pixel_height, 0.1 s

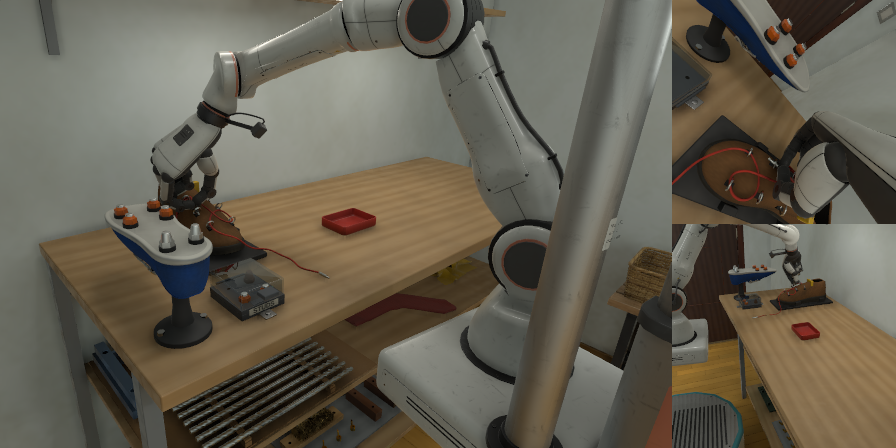R -292 345 922, -4 92 38, -79 21 -58, 0, tips 24 56 155, 26 74 157, 9 63 92, -14 60 82, -31 58 74. Base. Camera 445, 2 37 93, 100 -4 0

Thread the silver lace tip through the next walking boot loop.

R192207099t501504498i500495497m500500500r500500500l500500501 B500500500
